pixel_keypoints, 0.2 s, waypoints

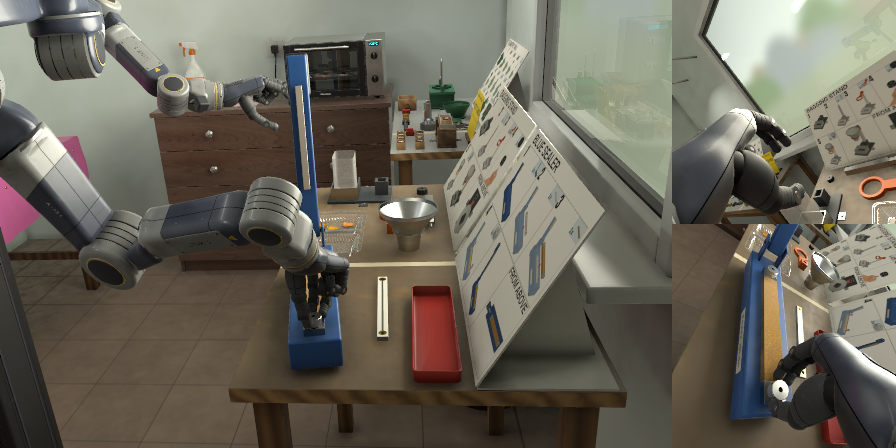R -35 135 935, 6 93 37, 39 -37 84, 21, tips 13 27 125, 24 63 125, 6 64 125, -10 42 56, -22 42 51. L -121 -246 1389, 72 53 45, -62 78 8, 48, tips 15 -15 124, 24 -78 125, 6 -79 125, -10 -40 66, -21 -39 59. Base. Camera 554, -7 -93 -37

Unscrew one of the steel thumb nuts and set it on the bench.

R470523500464640505488624496t501498500i500504500m500504500r500501500l501499501 L403283500436352500455316500t500500500i500500500m500500500r500500500l500500500 B501501500
